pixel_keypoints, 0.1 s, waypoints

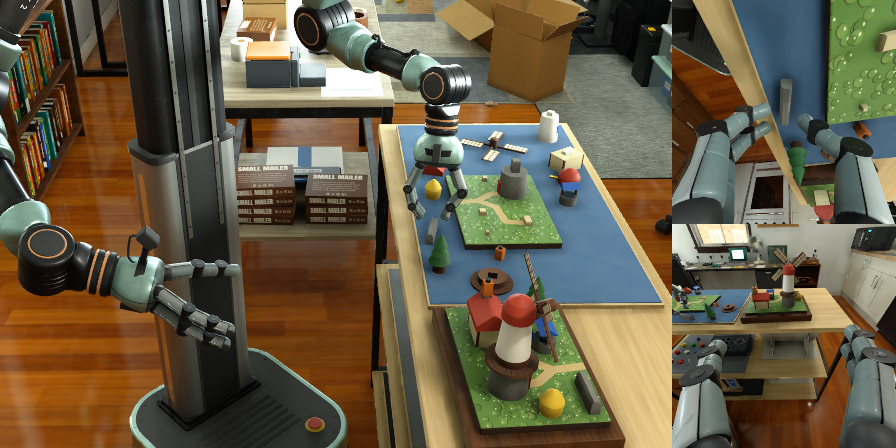R -147 102 1096, 96 24 18, 4 51 -86, 126, tips 0 -75 146, 12 74 147, -12 74 147. L 180 -25 1534, -6 95 30, 97 13 -20, 29, tips 0 24 146, 12 -22 147, -12 -22 147. Base. Camera 862, 0 -85 -53

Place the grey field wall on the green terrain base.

R300583500393567500385663500 L600409509609504509580498509t500500500i500500500m500500500 B500501499
